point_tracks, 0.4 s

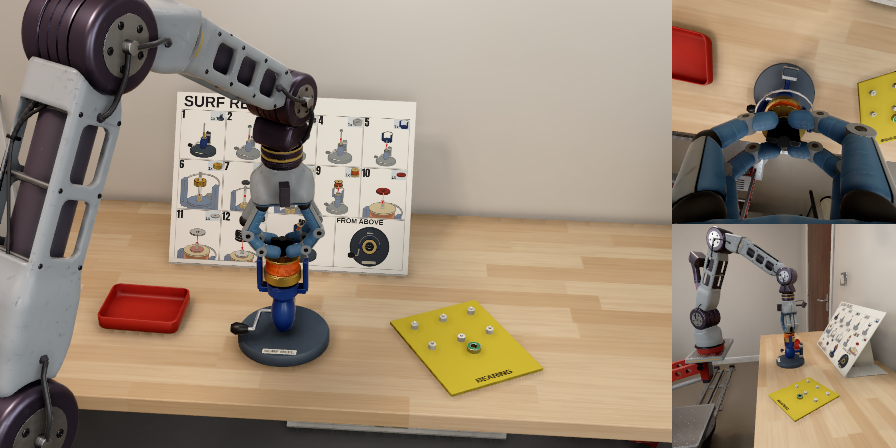R -80 40 1510, -2 87 50, 99 -5 12, 9, tips 18 -13 130, 18 12 130, -18 11 130, -18 -12 130. Camera 952, 1 -87 -50
0: (281.1, 178.7, 1.450)
1: (272.1, 250.4, 1.508)
2: (291.3, 249.5, 1.511)
3: (0.018, -0.013, 0.130)
4: (0.018, 0.012, 0.130)
5: (-0.018, 0.011, 0.130)
6: (-0.018, -0.012, 0.130)

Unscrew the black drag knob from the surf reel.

0: (281.3, 178.1, 1.449)
1: (278.4, 252.3, 1.502)
2: (285.0, 246.2, 1.517)
3: (0.018, -0.009, 0.128)
4: (0.018, 0.005, 0.126)
5: (-0.018, 0.003, 0.126)
6: (-0.018, -0.003, 0.126)
